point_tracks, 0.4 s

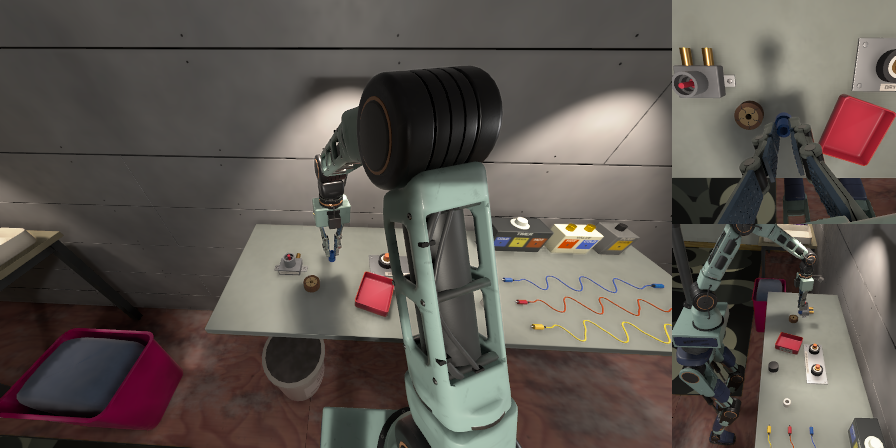R -13 81 712, 0 77 64, 98 -14 17, 15. Base. Camera 686, 0 -76 -65
0: (330.4, 218.9, 0.636)
1: (325.4, 249.3, 0.709)
2: (336.4, 247.5, 0.715)
base: (0.000, 0.000, 0.000)

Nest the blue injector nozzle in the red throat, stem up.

0: (297.5, 212.5, 0.661)
1: (298.4, 242.4, 0.735)
2: (304.3, 240.8, 0.740)
